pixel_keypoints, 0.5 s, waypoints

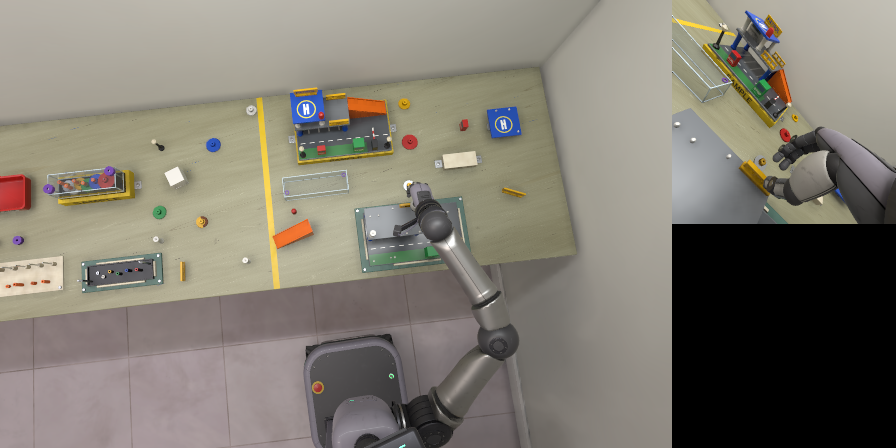R 208 -65 1220, -2 14 99, -9 -99 14, 18, tips 12 24 104, 19 54 105, 5 54 105, -9 34 55. Base. Camera 1319, 0 -16 -99

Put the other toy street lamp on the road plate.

R584442491576466492575450491t500500500i500500500m500500500r500500500 B500500500
